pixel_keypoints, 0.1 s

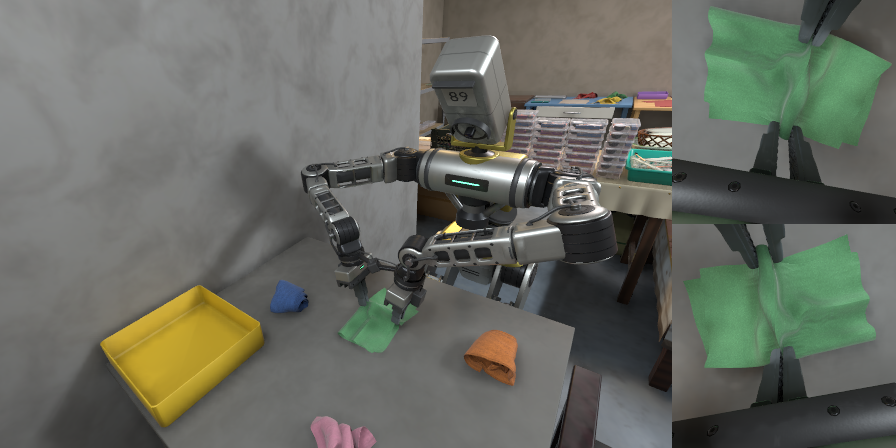R 75 207 889, 25 91 32, -62 40 -67, 2. L 156 232 823, -7 82 57, 62 -41 67, 13. Base. Camera 637, -8 -89 -45

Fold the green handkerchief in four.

R516558504529611507523620500 L570591505563636501558646508 B500500500
